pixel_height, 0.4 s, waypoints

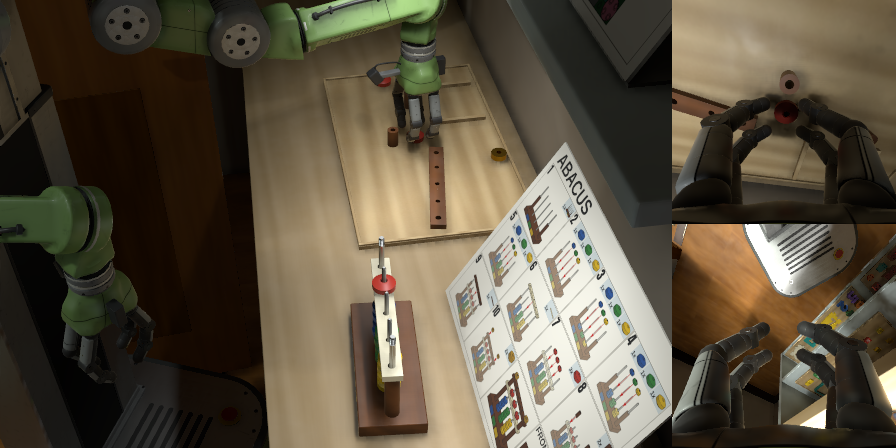R -338 940 800, 0 100 0, 69 0 72, 30, tips 18 -23 146, 18 23 147, -18 23 147, -18 -23 147. L 109 942 1326, 0 100 0, -28 0 96, 30, tips 18 23 147, 18 -23 147, -18 -23 147, -18 23 147. Base. Camera 982, -2 66 75, 100 4 0

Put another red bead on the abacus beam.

R115356042500500500501t500499500i500501500m500501500r500499500 L415135020500500500474t500489498i500513498m500513498r500486498
